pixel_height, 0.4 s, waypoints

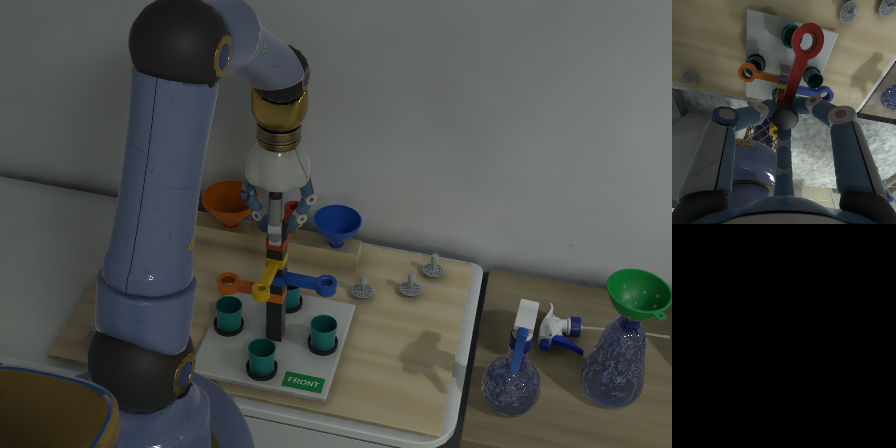R -39 908 1136, -1 100 0, 85 0 -52, 22, tips 0 -18 146, 18 9 146, -17 10 146. Base. Camera 1140, 3 62 78, 100 -5 0

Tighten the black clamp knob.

R275227233500502500504t500498500i503502500m498501500 B500500500
